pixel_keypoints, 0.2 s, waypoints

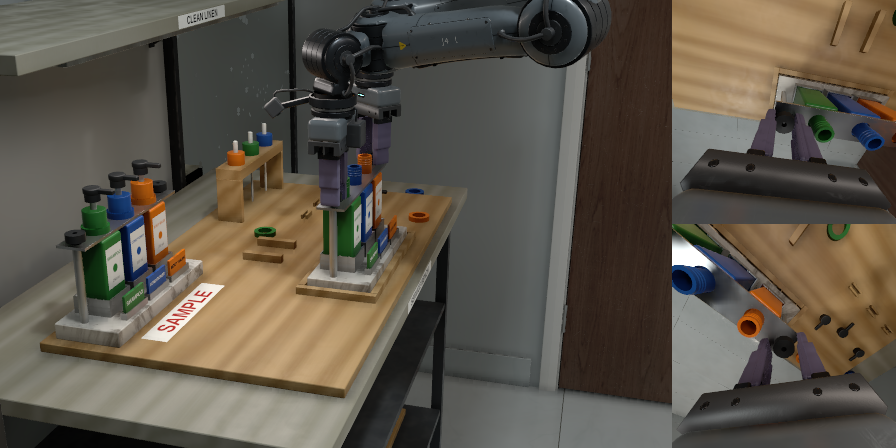R 64 -122 1532, 0 94 34, -58 -28 77, 37. L -4 -45 1319, 1 94 35, 28 -33 90, 25. Base. Camera 580, 0 -94 -34

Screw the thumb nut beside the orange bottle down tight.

R536293500539397509531393491 L496341501499454493494460509 B500500500
